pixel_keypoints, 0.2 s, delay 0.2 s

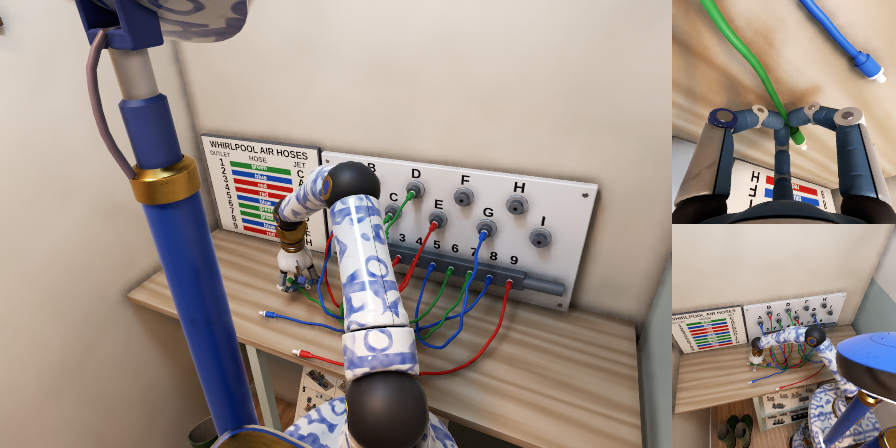R -101 168 1194, 3 77 63, -97 -14 22, 3, tips 0 -8 131, 11 6 132, -8 2 132. Base. Camera 1655, -7 -86 -50

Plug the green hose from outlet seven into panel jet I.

R439527419448582423443580424t500509494i484491489m515494489 B500500500
